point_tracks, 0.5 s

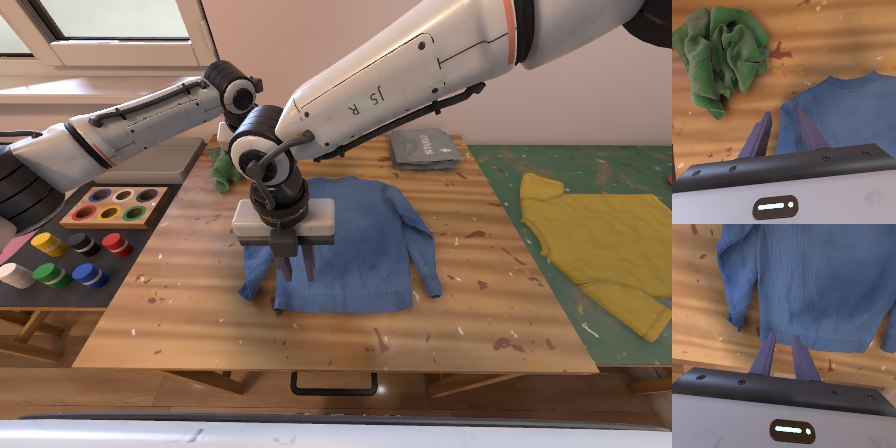R -66 88 441, 0 64 77, 100 -1 0, 29. L -167 -128 631, 1 35 94, 100 -4 1, 46. Base. Camera 1307, 0 -63 -77
0: (288.6, 230.9, 0.349)
1: (284.9, 271.8, 0.441)
2: (312.1, 271.5, 0.441)
10: (256.5, 143.6, 0.519)
11: (283.4, 173.2, 0.632)
12: (258.2, 174.2, 0.631)
base: (0.000, 0.000, 0.000)

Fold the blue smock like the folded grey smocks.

0: (269.7, 257.9, 0.375)
1: (269.7, 290.6, 0.468)
2: (295.4, 291.0, 0.467)
10: (263.8, 154.8, 0.550)
11: (288.3, 181.1, 0.663)
12: (264.4, 181.2, 0.664)
